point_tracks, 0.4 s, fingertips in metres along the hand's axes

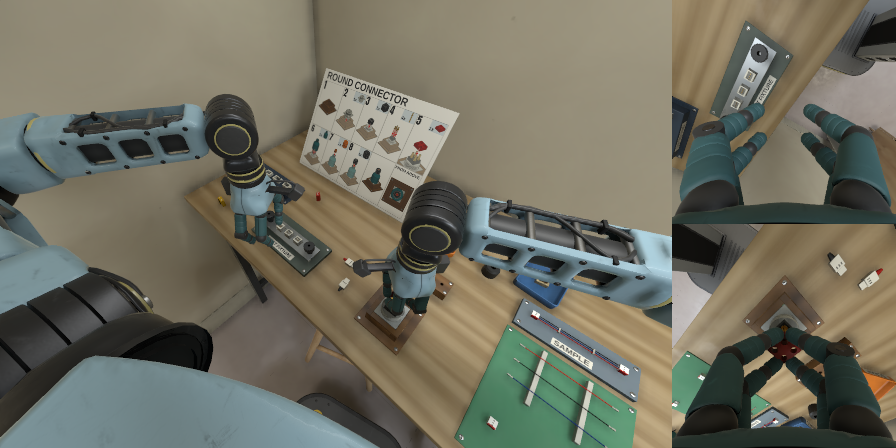R 116 134 475, 0 64 77, -8 -77 63, 1, tips 19 -8 130, 19 9 131, -19 9 131, -19 -9 130. L -143 10 520, 0 64 77, -17 75 -63, 40, tips 18 28 131, 19 -28 131, -19 -28 131, -19 28 131. Base. Camera 1355, 0 -64 -77
0: (413.1, 261.2, 0.382)
1: (399.0, 300.5, 0.468)
2: (396.3, 289.8, 0.481)
3 thumb: (0.019, -0.008, 0.130)
4 index: (0.019, 0.009, 0.131)
5 middle: (-0.019, 0.009, 0.131)
6 ring: (-0.019, -0.009, 0.130)
10: (249.2, 182.5, 0.428)
11: (259.0, 239.4, 0.501)
12: (269.2, 216.8, 0.539)
13 thumb: (0.018, 0.028, 0.131)
14 index: (0.019, -0.028, 0.131)
15 middle: (-0.019, -0.028, 0.131)
16 ring: (-0.019, 0.028, 0.131)
base: (0.000, 0.000, 0.000)

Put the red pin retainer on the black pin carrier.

0: (412.7, 262.6, 0.386)
1: (398.8, 301.4, 0.471)
2: (396.2, 291.2, 0.484)
3 thumb: (0.018, 0.001, 0.126)
4 index: (0.019, -0.004, 0.124)
5 middle: (-0.019, -0.004, 0.125)
6 ring: (-0.019, 0.004, 0.123)
10: (249.2, 182.6, 0.428)
11: (259.0, 239.3, 0.501)
12: (269.2, 217.0, 0.538)
